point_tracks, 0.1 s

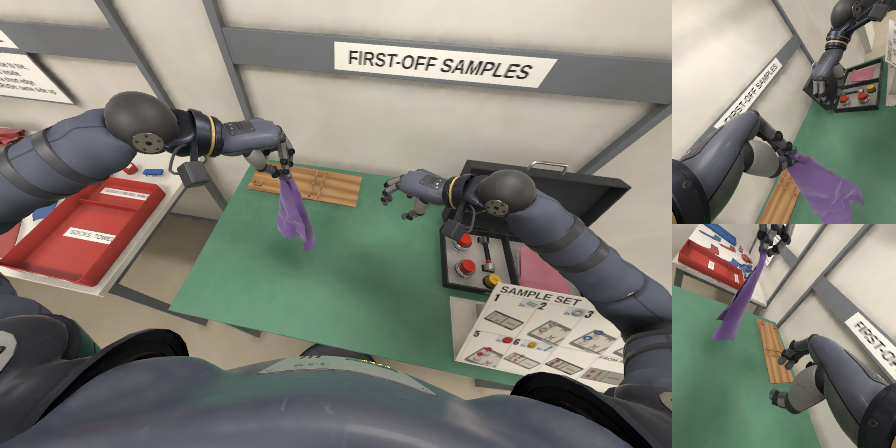R 145 -39 544, -19 37 91, -70 -70 14, 39, tips 15 20 124, 24 74 125, 6 74 125, -10 40 66, -21 39 60. L -103 -108 461, 26 37 89, -80 60 -2, 0, tips 15 -36 125, 25 -46 124, 6 -49 126, -10 -43 56, -22 -42 51. Base. Head 6 57. Camera 1639, 0 -54 -84
0: (422.8, 178.9, 0.435)
1: (405.1, 215.2, 0.540)
2: (386.7, 198.1, 0.548)
3: (0.015, 0.020, 0.124)
4: (0.024, 0.074, 0.125)
5: (0.006, 0.074, 0.125)
6: (-0.010, 0.040, 0.066)
7: (-0.021, 0.039, 0.060)
10: (248.6, 124.7, 0.354)
11: (280.1, 172.5, 0.461)
12: (288.1, 166.6, 0.461)
13: (0.015, -0.036, 0.125)
14: (0.025, -0.046, 0.124)
15: (0.006, -0.049, 0.126)
16: (-0.010, -0.043, 0.056)
17: (-0.022, -0.042, 0.051)
base: (0.000, 0.000, 0.000)
head: (0.100, 0.999)

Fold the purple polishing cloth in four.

0: (422.6, 178.7, 0.436)
1: (404.9, 215.0, 0.541)
2: (386.5, 197.9, 0.549)
7: (-0.021, 0.039, 0.059)
10: (248.7, 124.5, 0.355)
11: (280.1, 172.4, 0.462)
12: (288.1, 166.4, 0.462)
13: (0.018, -0.068, 0.111)
14: (0.019, -0.035, 0.119)
15: (0.005, -0.035, 0.118)
base: (0.000, 0.000, -0.001)
head: (0.102, 0.998)
